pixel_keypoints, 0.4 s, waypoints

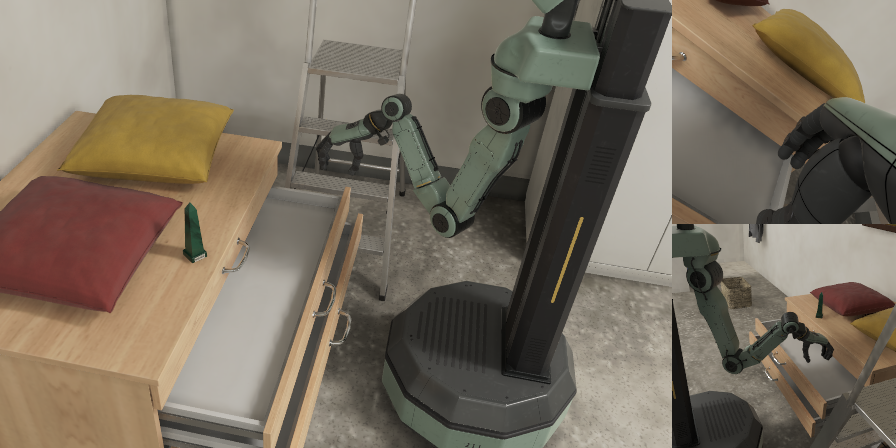R 7 -172 2009, -18 76 63, -96 -26 4, 62, tips 20 15 148, 27 97 150, 5 97 150, -16 98 145. Camera 1756, 5 -79 -61

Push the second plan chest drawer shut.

R532402516532454516510444515t500499500i500500501m500499500r500500500
